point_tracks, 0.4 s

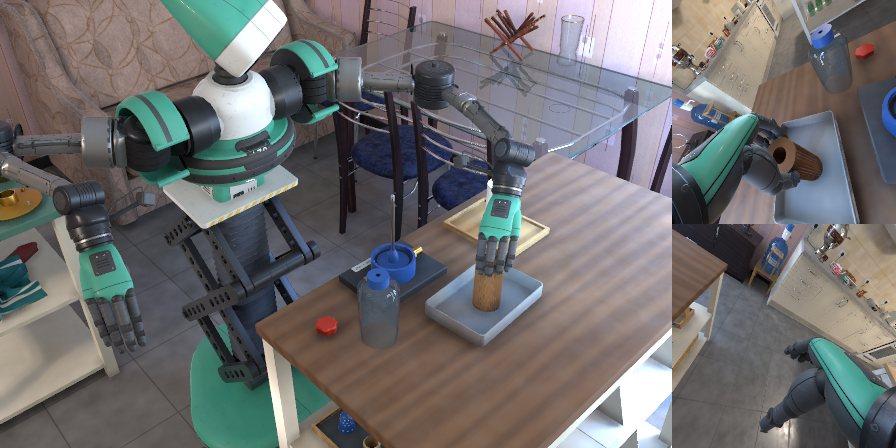R -350 163 1131, 6 82 57, 45 49 -75, 96, tips 15 -12 123, 21 106 124, 4 106 125, -13 107 122, -28 104 102. L 310 72 1361, 5 82 57, 37 -54 75, 50, tips 15 -15 125, 21 -80 126, 4 -82 126, -13 -74 121, -28 -76 110. Base. Camera 968, -5 -82 -57
0: (111.3, 263.4, 1.062)
1: (121.9, 299.2, 1.174)
2: (136.6, 340.0, 1.087)
3: (0.015, -0.012, 0.123)
4: (0.021, 0.106, 0.124)
5: (0.004, 0.106, 0.125)
6: (-0.013, 0.107, 0.122)
7: (-0.028, 0.104, 0.102)
10: (491.9, 209.7, 1.292)
11: (490.1, 248.6, 1.387)
12: (483.2, 268.7, 1.334)
13: (0.015, -0.015, 0.125)
14: (0.021, -0.080, 0.126)
15: (0.004, -0.082, 0.126)
16: (-0.013, -0.074, 0.121)
17: (-0.028, -0.076, 0.110)
base: (0.000, 0.000, 0.000)

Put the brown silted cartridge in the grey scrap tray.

0: (111.3, 263.3, 1.063)
1: (121.9, 299.1, 1.174)
2: (136.7, 339.9, 1.088)
10: (492.7, 200.7, 1.284)
11: (491.5, 239.7, 1.381)
12: (483.3, 261.2, 1.324)
13: (0.016, -0.012, 0.125)
14: (0.021, -0.083, 0.126)
15: (0.003, -0.086, 0.126)
16: (-0.013, -0.078, 0.121)
17: (-0.028, -0.080, 0.110)
